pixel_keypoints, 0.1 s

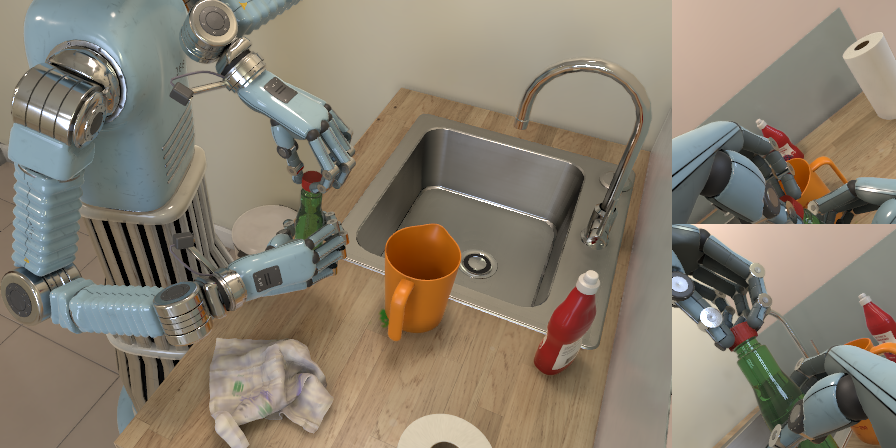R -51 2 962, 3 -48 88, 99 -13 -10, 40, tips 17 63 128, 25 119 128, 6 120 127, -11 120 122, -28 118 106. L -40 -68 877, -1 73 68, -89 -31 32, 20, tips 16 -72 128, 25 -104 127, 7 -113 127, -11 -104 123, -28 -106 106. Camera 1730, 1 -73 -69

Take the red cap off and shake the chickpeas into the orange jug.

R462560501455502499481497501t497509499i499491498m500494499r501497499l500501500 L470322498464424495480428503t501486496i498510498m500508498r500500500l500500500
